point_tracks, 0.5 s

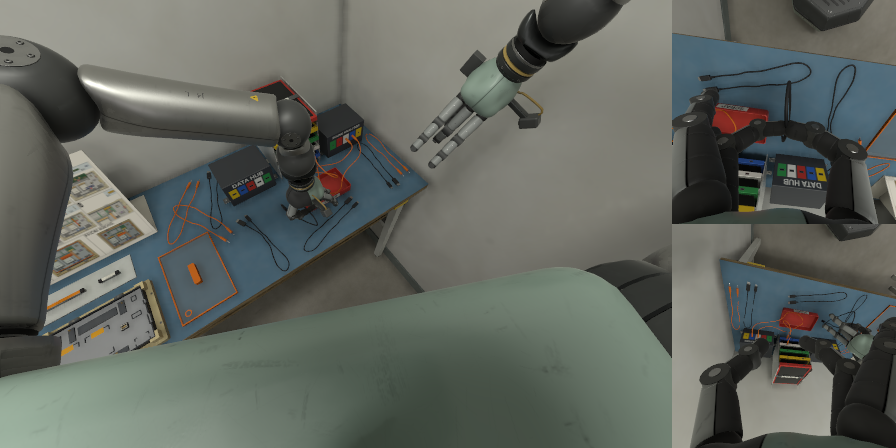R 227 -196 498, -25 27 93, -63 69 -37, 34, tips 0 -26 145, 23 102 130, 0 25 147, -23 102 129. L -77 -35 681, 0 41 91, -79 55 -25, 0, tips 0 10 129, 23 -78 145, 0 -4 130, -23 -84 143. Base. Camera 754, 0 -48 -88
0: (495.2, 81.1, 0.386)
1: (450.4, 121.5, 0.508)
2: (438.5, 135.6, 0.488)
3: (0.000, -0.026, 0.145)
4: (0.023, 0.102, 0.130)
5: (0.000, 0.025, 0.147)
6: (-0.023, 0.102, 0.129)
10: (302.4, 187.4, 0.572)
11: (304.8, 212.6, 0.679)
12: (310.6, 208.8, 0.684)
13: (0.000, 0.010, 0.129)
14: (0.023, -0.078, 0.145)
15: (0.000, -0.004, 0.130)
16: (-0.023, -0.084, 0.143)
base: (0.000, 0.000, 0.000)

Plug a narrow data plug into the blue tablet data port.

0: (495.2, 80.9, 0.386)
1: (450.4, 121.3, 0.507)
2: (438.4, 135.5, 0.487)
3: (0.000, -0.027, 0.145)
4: (0.023, 0.103, 0.129)
10: (290.3, 152.4, 0.474)
11: (291.9, 185.7, 0.583)
12: (299.0, 181.8, 0.588)
13: (0.000, 0.005, 0.126)
15: (0.000, 0.003, 0.126)
16: (-0.023, -0.088, 0.139)
